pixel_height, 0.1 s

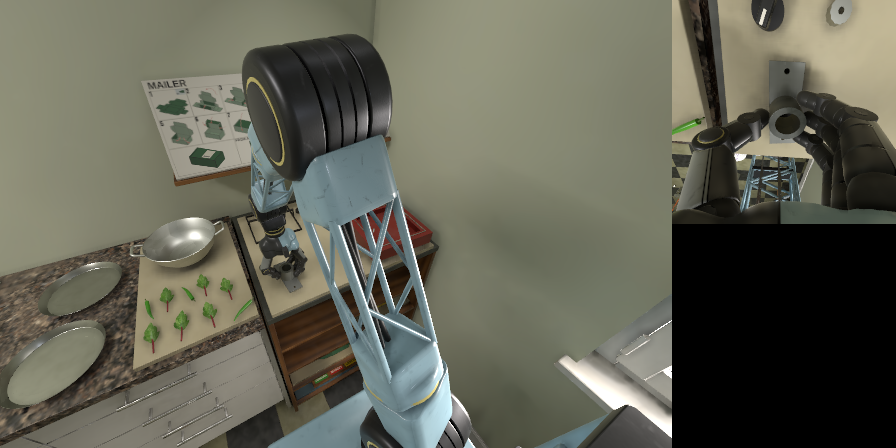R -171 663 574, 4 100 3, 83 -5 56, 43, tips 0 -31 175, 30 25 177, 0 35 179, -30 24 177. Camera 724, 0 63 78, 100 0 0

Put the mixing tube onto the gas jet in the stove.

R291260088500492500485t500508498i500499500m500485497r500500500
